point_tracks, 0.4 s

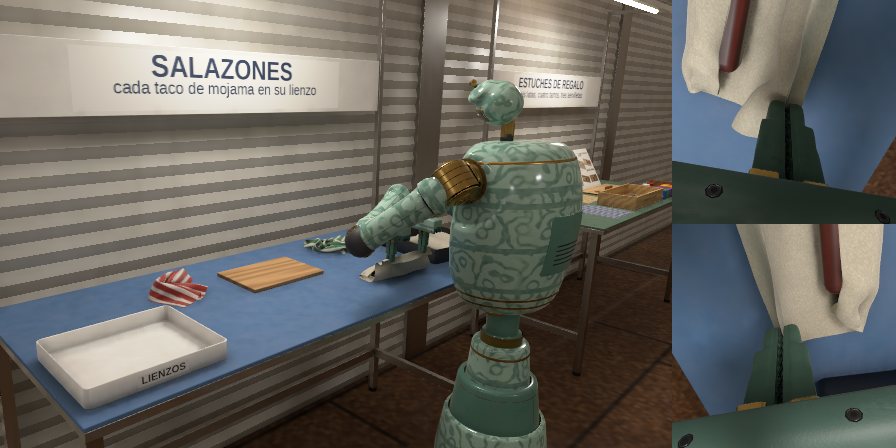R 308 89 1993, -6 96 28, -70 -24 68, 2. L 183 115 1877, -7 96 27, 70 24 -67, 2. Base. Camera 643, 2 -97 -24
0: (424.9, 215.5, 1.959)
1: (423.9, 248.8, 1.985)
2: (419.0, 247.1, 2.000)
10: (393.1, 222.9, 1.844)
11: (392.0, 258.2, 1.870)
12: (387.0, 256.3, 1.884)
base: (0.000, 0.000, 0.000)

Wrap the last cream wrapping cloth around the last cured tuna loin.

0: (414.3, 208.2, 1.990)
1: (414.7, 241.3, 2.012)
2: (410.0, 240.1, 2.026)
10: (382.2, 215.0, 1.874)
11: (382.6, 249.9, 1.896)
12: (378.2, 248.6, 1.910)
